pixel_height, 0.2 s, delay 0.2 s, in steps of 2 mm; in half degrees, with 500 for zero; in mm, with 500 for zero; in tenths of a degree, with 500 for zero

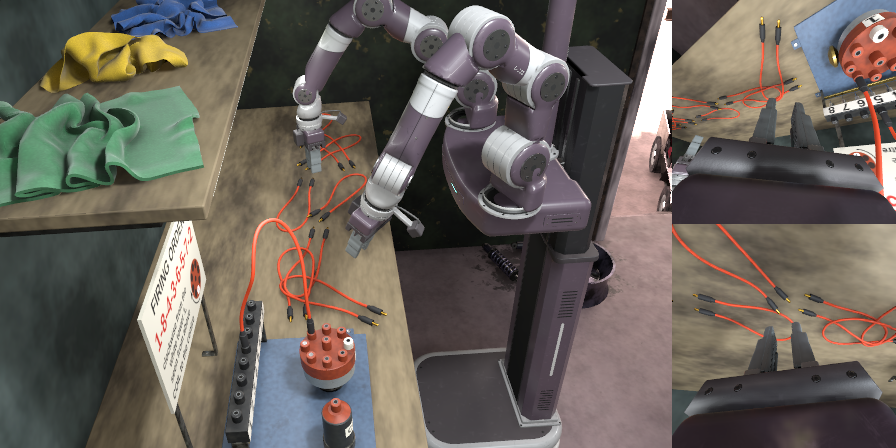R -111 821 1424, 1 100 0, 35 0 -94, 23. L 0 756 965, -31 92 23, -61 -1 -79, 24. Base. Camera 1831, -3 58 81, 100 6 0

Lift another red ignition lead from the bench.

R299196463500505501500 L357245538500500500500 B500500500
